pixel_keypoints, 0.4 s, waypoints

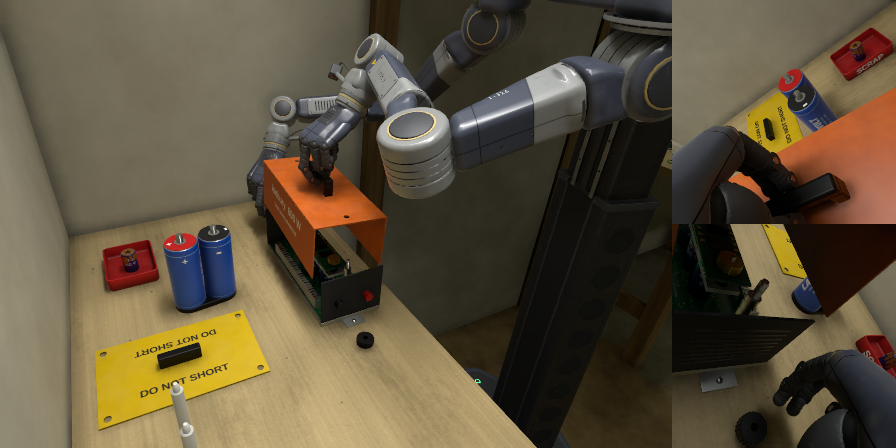R -158 -41 1140, -3 86 52, -31 48 -82, 44, tips 15 18 124, 23 76 125, 6 76 125, -10 40 66, -22 39 59. L -32 -93 880, -2 86 51, 84 -26 47, 6, tips 15 -35 125, 24 -55 126, 7 -56 125, -10 -42 57, -21 -41 52. Base. Camera 611, 3 -86 -51

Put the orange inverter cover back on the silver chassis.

R434408500442465503430484497t500500500i500500500m500500500r500500500l500500500 L486341506489430505481433507t502491498i498507498m499503499r500500500l500500500 B500500500
